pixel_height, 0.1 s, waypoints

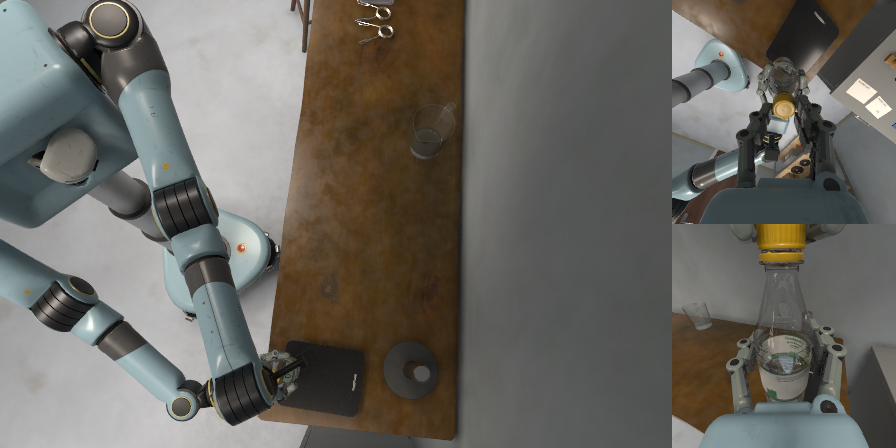R -109 978 -52, 97 0 26, 26 1 -97, 56. L -136 877 -63, 1 100 1, 45 1 -89, 30. Camera 1233, -1 96 27, 100 1 0

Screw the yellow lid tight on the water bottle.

R290370255499499500494 L270379355500492500490
